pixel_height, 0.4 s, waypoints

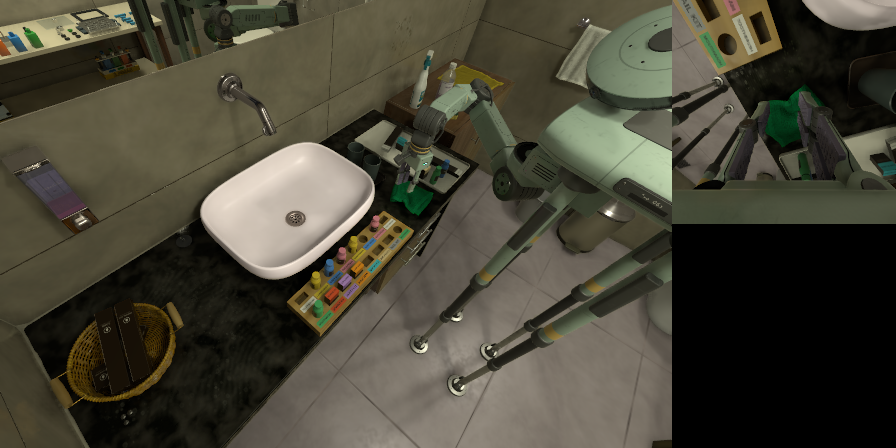R 297 725 767, -1 100 0, -47 0 88, 36. Base. Camera 864, 6 78 62, 100 -7 0

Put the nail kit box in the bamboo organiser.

R421159139500518498500 B500500500
